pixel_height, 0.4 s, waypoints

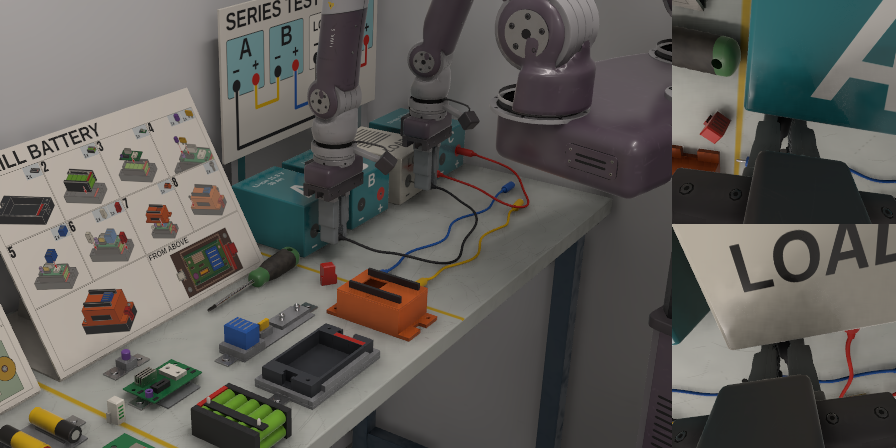R 167 693 1762, 1 100 0, 53 0 85, 13. L 4 695 1538, 0 100 -1, 57 0 82, 12. Base. Camera 744, 0 40 91, 100 -1 0

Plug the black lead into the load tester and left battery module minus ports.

R417177051500500500488 L324229048500500500488 B500500500
